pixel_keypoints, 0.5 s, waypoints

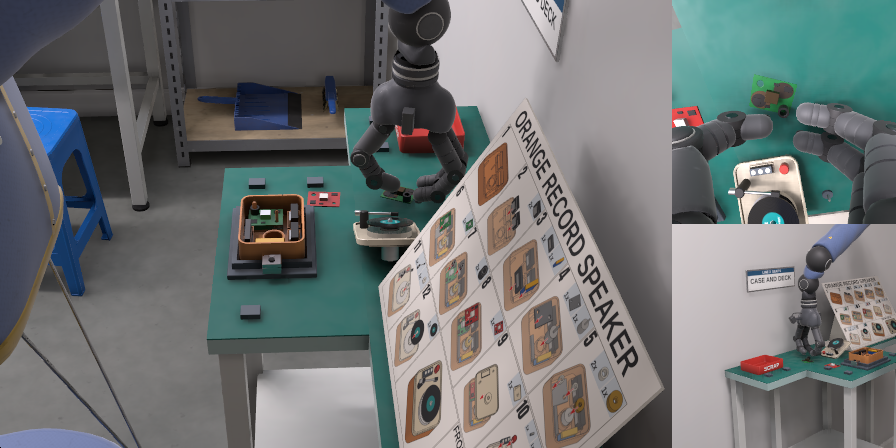R 101 -45 1222, -1 80 59, 97 14 -18, 20, tips 0 -22 158, 15 21 160, -15 20 160. Camera 1505, 0 -81 -59

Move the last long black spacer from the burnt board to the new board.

R574351505554458505585464505t500499500i500500500m500500500
